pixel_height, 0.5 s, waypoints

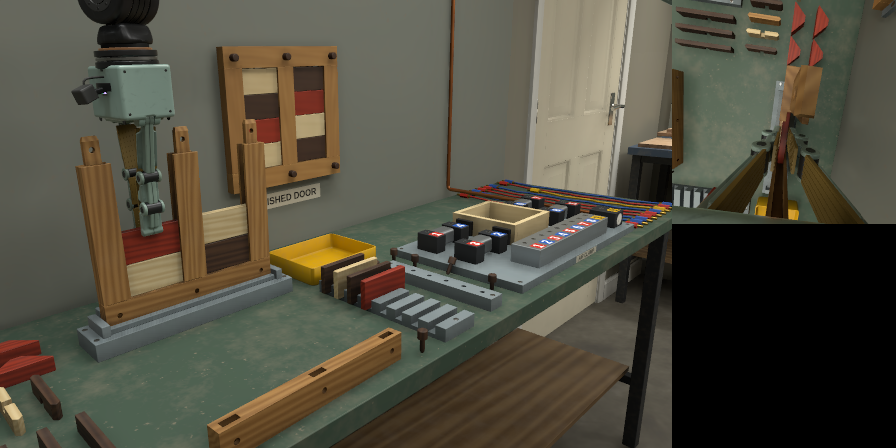R -313 235 872, 0 100 0, -68 0 73, 15. Base. Camera 412, -1 28 96, 100 3 0

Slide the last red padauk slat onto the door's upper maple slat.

R145208194499501500508 B500499500
